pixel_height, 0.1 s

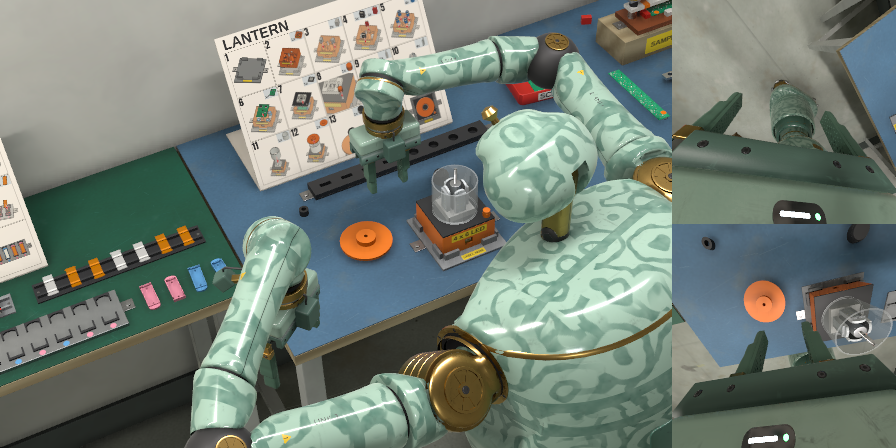R -4 1318 1424, 1 100 0, 91 0 42, 48. L -151 1254 1009, 0 100 0, 46 0 89, 110. Base. Camera 1471, -5 71 71, 100 7 0

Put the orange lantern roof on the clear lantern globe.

R378191124500500501500 L291348217500500500500 B500500500
